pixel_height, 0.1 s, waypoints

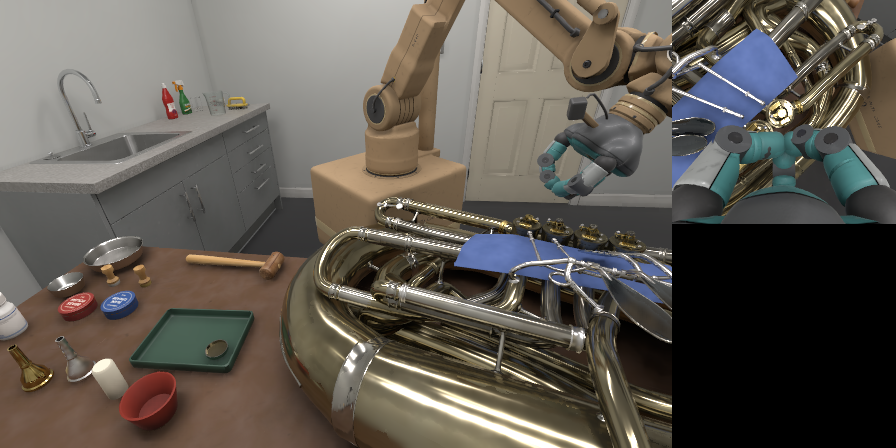R 337 233 486, -59 80 3, 23 13 96, 0, tips 0 -10 109, 9 5 109, -10 6 110. Camera 511, -4 49 87, 100 8 0

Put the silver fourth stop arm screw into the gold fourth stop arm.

R552190273499500488500t500503497i499500500m502498498
